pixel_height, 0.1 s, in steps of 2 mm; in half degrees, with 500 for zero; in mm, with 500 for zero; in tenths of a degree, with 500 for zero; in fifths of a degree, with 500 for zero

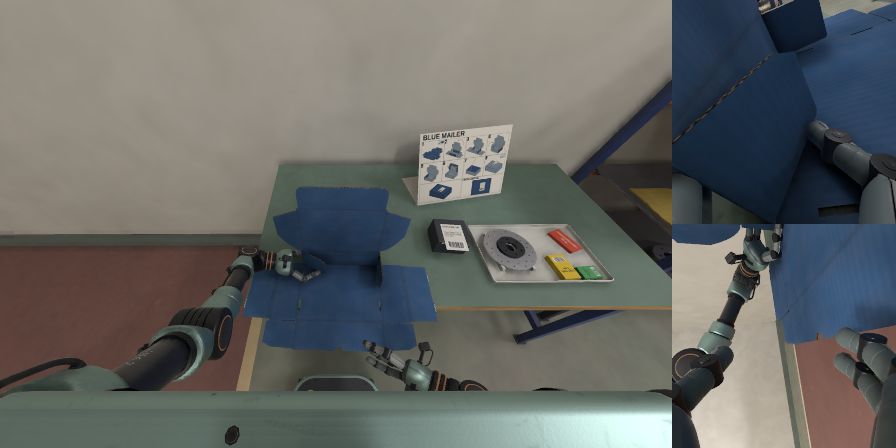R 93 670 105, -84 25 47, 22 97 -11, 84, tips 0 -51 146, 12 50 147, -12 50 147. L -67 722 389, 96 28 7, -4 37 -93, 39, tips 0 27 144, 12 -30 147, -12 -26 147. Base. Head 0 52. Camera 1545, 0 78 62, 100 0 0

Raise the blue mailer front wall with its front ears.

R362361422508503510499t500500500i500500500m500500500 L317266406502499502505t500508502i500506500m500500500 B500500500 E499500
